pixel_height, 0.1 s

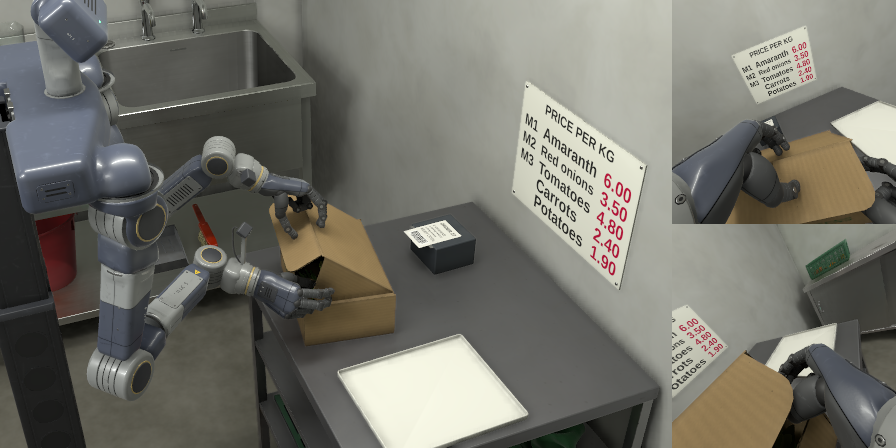R -29 1110 1443, 82 36 45, 49 -3 -87, 19, tips 15 30 124, 24 64 125, 6 64 125, -10 41 64, -22 40 58. L -63 1025 1549, 33 92 -22, -90 24 -38, 45, tips 15 -16 124, 23 -76 125, 6 -76 125, -10 -41 66, -21 -40 59. Base. Camera 1247, 0 55 84, 100 0 0

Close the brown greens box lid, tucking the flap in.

R314290139500500500501t499501500i500500500m500500500r500500501l500500500 L306226222500500500499t499500500i500500500m500500500l499500499 B500500500
